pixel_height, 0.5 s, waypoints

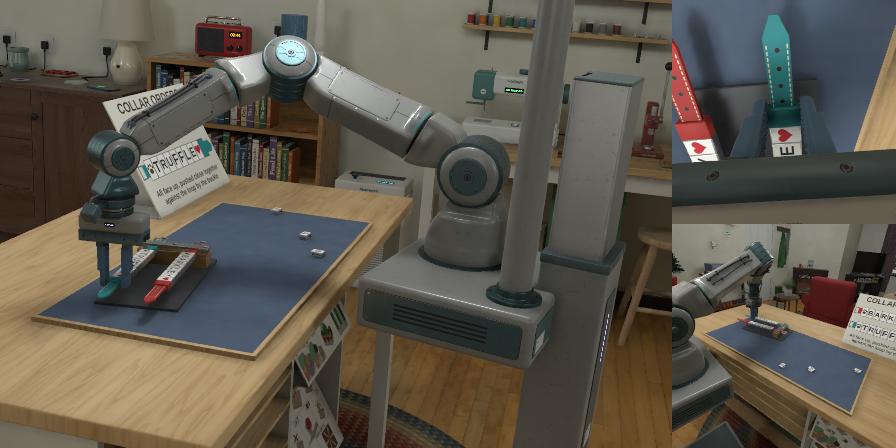R -351 544 1430, 0 100 1, -99 0 12, 27. Camera 601, 2 28 96, 100 -6 0

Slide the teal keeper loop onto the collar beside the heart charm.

R116277056500500500490
